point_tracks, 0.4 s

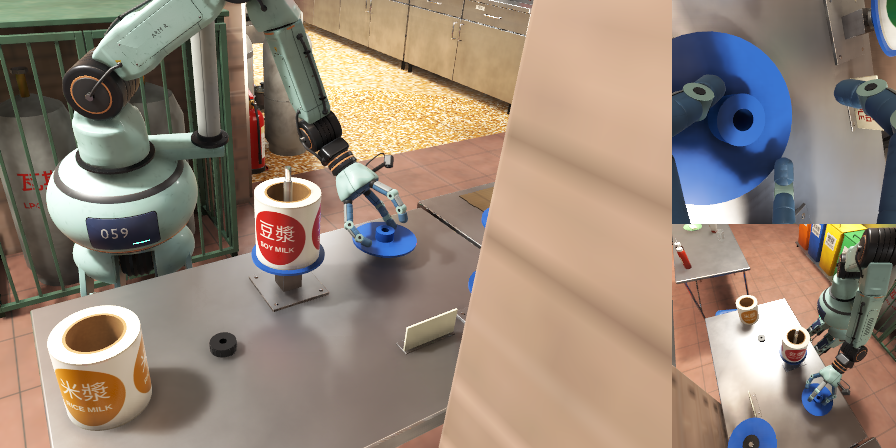R 106 7 1138, 56 82 -7, -28 11 -95, 89, tips 0 -56 147, 43 25 146, -45 26 147. Camera 659, 4 -86 -51
0: (353.2, 179.5, 1.146)
1: (390.2, 223.4, 1.190)
2: (380.4, 229.4, 1.086)
3: (0.000, -0.056, 0.147)
4: (0.043, 0.025, 0.146)
5: (-0.045, 0.026, 0.147)

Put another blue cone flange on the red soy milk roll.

0: (353.0, 179.5, 1.147)
1: (390.0, 223.3, 1.187)
2: (379.6, 229.9, 1.091)
3: (0.000, -0.058, 0.147)
4: (0.037, 0.021, 0.146)
5: (-0.038, 0.022, 0.147)
